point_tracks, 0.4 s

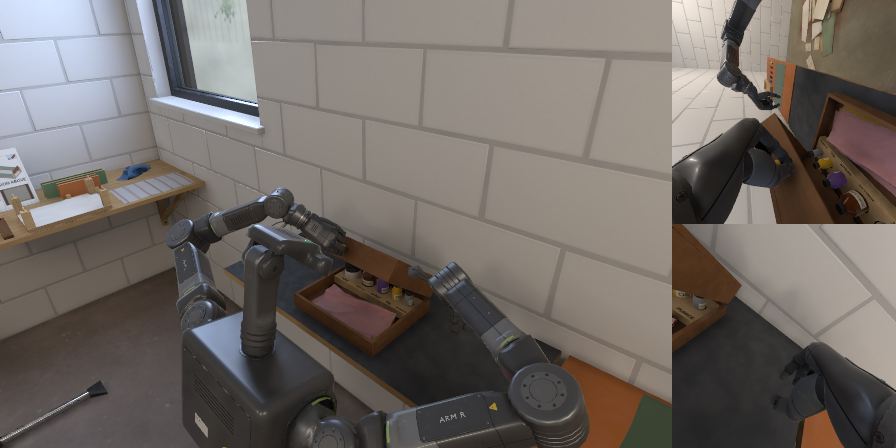R 305 256 1035, 3 89 46, 71 -34 61, 13, tips 15 27 125, 15 66 126, 6 43 74, -10 40 66, -22 39 59. L 15 79 1196, 61 44 66, -55 -36 75, 0, tips 15 -39 125, 17 -49 125, 6 -45 63, -10 -43 56, -22 -42 51. Base. Camera 861, -3 -89 -46
0: (465.9, 287.7, 0.980)
1: (457.0, 331.5, 1.025)
2: (464.1, 324.8, 1.045)
3: (0.015, 0.027, 0.125)
4: (0.015, 0.066, 0.126)
5: (0.006, 0.043, 0.074)
6: (-0.010, 0.040, 0.066)
7: (-0.022, 0.039, 0.059)
10: (312.7, 233.0, 1.116)
11: (338.2, 249.7, 1.203)
12: (342.2, 252.6, 1.188)
13: (0.015, -0.039, 0.125)
14: (0.017, -0.049, 0.125)
15: (0.006, -0.045, 0.063)
16: (-0.010, -0.043, 0.056)
17: (-0.022, -0.042, 0.051)
base: (0.000, 0.000, 0.000)

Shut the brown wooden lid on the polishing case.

0: (466.0, 287.8, 0.980)
1: (457.1, 331.6, 1.025)
2: (464.1, 325.0, 1.045)
7: (-0.022, 0.040, 0.059)
10: (300.3, 260.9, 1.125)
11: (327.4, 277.4, 1.207)
12: (330.8, 280.8, 1.191)
13: (0.016, -0.053, 0.120)
14: (0.019, -0.037, 0.120)
16: (-0.011, -0.043, 0.057)
17: (-0.021, -0.042, 0.052)
